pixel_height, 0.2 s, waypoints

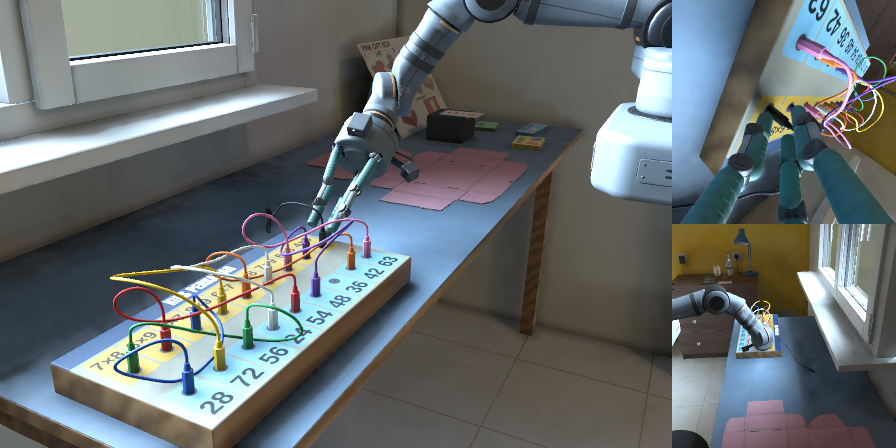R -15 357 953, -39 58 -72, 71 -30 -63, 24. Camera 430, 0 35 94, 100 0 0

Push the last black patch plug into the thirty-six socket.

R328218080
